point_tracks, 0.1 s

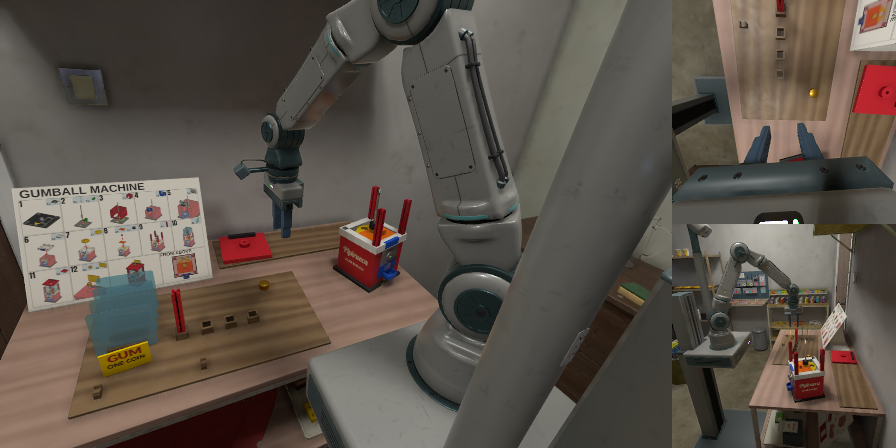R -126 9 760, -9 88 46, -52 -44 74, 37. Base. Camera 615, 9 -89 -45
0: (281.5, 178.2, 0.705)
1: (285.7, 232.7, 0.739)
2: (275.9, 221.7, 0.781)
base: (0.000, 0.000, 0.000)

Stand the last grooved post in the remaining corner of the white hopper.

0: (251.0, 187.4, 0.683)
1: (255.8, 243.4, 0.715)
2: (248.7, 231.3, 0.759)
